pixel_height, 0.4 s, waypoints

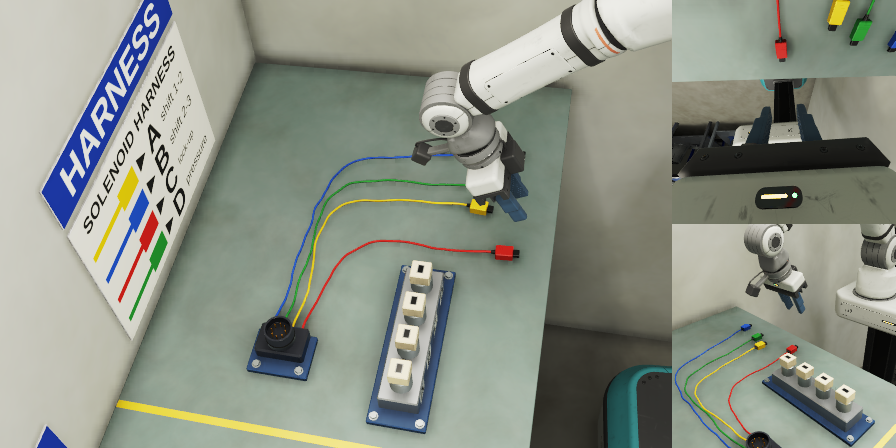R 148 1066 809, 44 89 -9, 17 1 99, 34. Camera 1210, -9 80 59, 99 12 0

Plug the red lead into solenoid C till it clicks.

R501236051497501473499
